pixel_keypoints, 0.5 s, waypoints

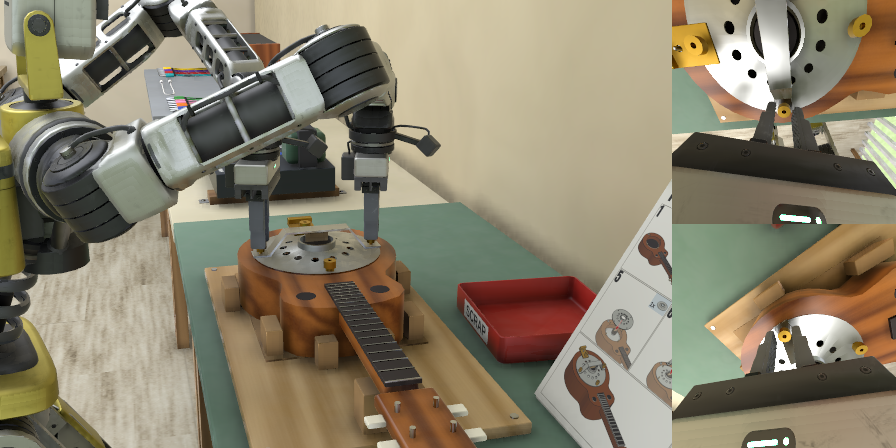R 53 6 1215, 0 95 31, -8 31 -95, 23. L -111 19 1175, 0 95 31, -8 31 -95, 23. Base. Camera 485, 0 -95 -31

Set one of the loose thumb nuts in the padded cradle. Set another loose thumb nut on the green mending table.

R534389500532502491535508509 L422398501425521510424514491 B500500500
